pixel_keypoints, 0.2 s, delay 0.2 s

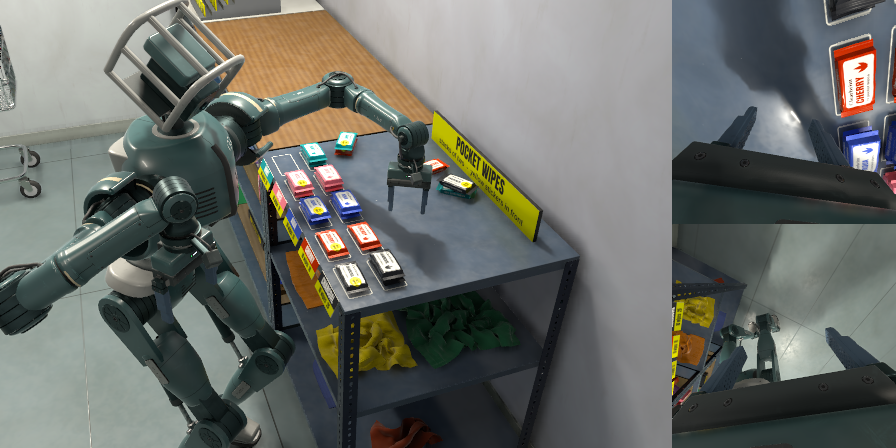R -262 130 1215, -1 81 59, -50 50 -70, 110. L 186 -44 1775, -2 84 55, -99 -10 12, 73. Base. Camera 1065, 1 -81 -58

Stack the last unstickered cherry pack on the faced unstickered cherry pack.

R346527500377576500330638500 L582384548564434555595446544 B500500500
